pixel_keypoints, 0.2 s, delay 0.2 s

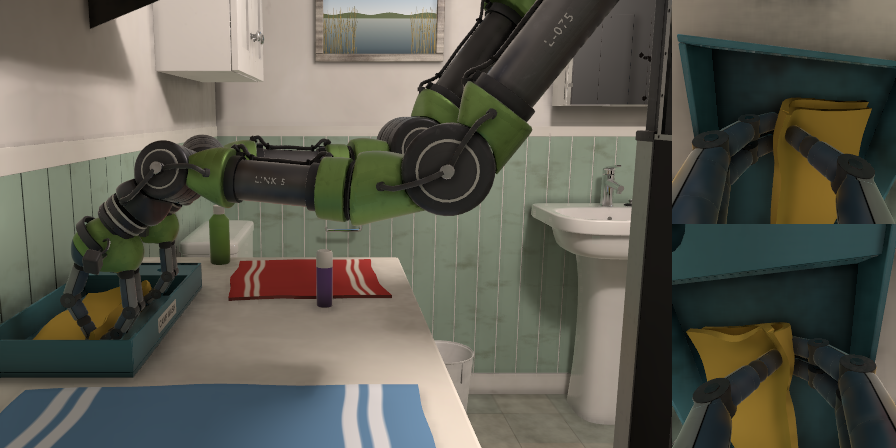R -313 110 1026, -16 97 17, 99 16 3, 4, tips 0 -9 145, 12 11 146, -12 11 147. L -312 141 840, -16 97 17, -99 -16 -3, 4, tips 0 9 145, 12 -12 147, -12 -13 147. Base. Camera 318, 0 -99 -17

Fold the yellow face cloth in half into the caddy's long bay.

R317489499297595499320600500t500490500i500507500m500507499 L276524499252652499281658499t500511500i500493500m500494500 B500500500
